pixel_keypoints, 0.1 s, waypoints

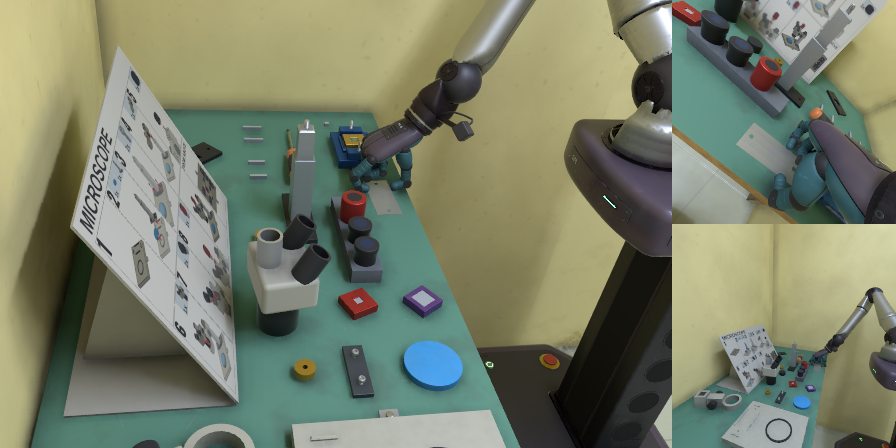R 76 -56 1183, -11 79 60, -96 8 -28, 24, tips 17 20 106, 17 74 107, 7 45 63, -10 43 56, -22 42 51. Base. Camera 637, 10 -80 -59

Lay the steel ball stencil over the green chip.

R552364503549450501534452505t500506499i500494498m500500500r500500500l501499501 B500500500
